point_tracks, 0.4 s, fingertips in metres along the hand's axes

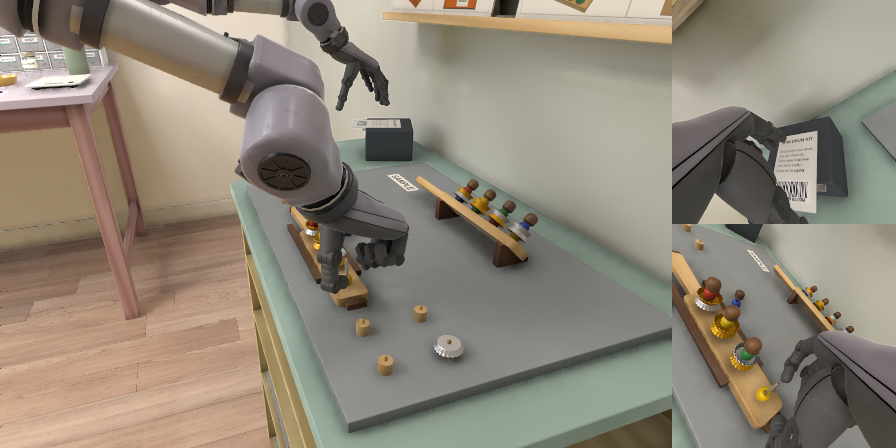R 27 67 555, 2 90 44, 71 -33 62, 22, tips 15 20 109, 23 71 110, 5 44 70, -11 41 62, -27 38 56. L 61 -280 1057, 2 90 44, -90 22 -39, 96, tips 15 12 123, 26 -105 124, 5 -106 125, -16 -106 122, -40 -102 103. Base. Camera 351, -2 -90 -45
0: (356.5, 186.2, 0.502)
1: (344.8, 285.7, 0.542)
2: (368.4, 271.8, 0.568)
3 thumb: (0.015, 0.020, 0.109)
4 index: (0.023, 0.071, 0.110)
5 middle: (0.005, 0.044, 0.070)
6 ring: (-0.011, 0.041, 0.062)
7 little: (-0.027, 0.038, 0.056)
10: (361.7, 46.2, 1.004)
11: (339.1, 104.6, 1.035)
12: (383.0, 98.9, 1.080)
13 thumb: (0.015, 0.012, 0.123)
14 index: (0.026, -0.105, 0.124)
15 middle: (0.005, -0.106, 0.125)
16 ring: (-0.016, -0.106, 0.122)
17 little: (-0.040, -0.102, 0.103)
base: (0.000, 0.000, 0.000)

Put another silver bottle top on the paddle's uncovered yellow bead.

0: (401.6, 203.2, 0.460)
1: (379.5, 307.5, 0.503)
2: (413.9, 295.4, 0.522)
3 thumb: (0.015, 0.018, 0.109)
4 index: (0.023, 0.075, 0.110)
5 middle: (0.005, 0.044, 0.074)
6 ring: (-0.012, 0.040, 0.066)
7 little: (-0.027, 0.037, 0.059)
10: (361.9, 46.1, 1.004)
11: (339.3, 104.5, 1.035)
12: (383.2, 98.8, 1.079)
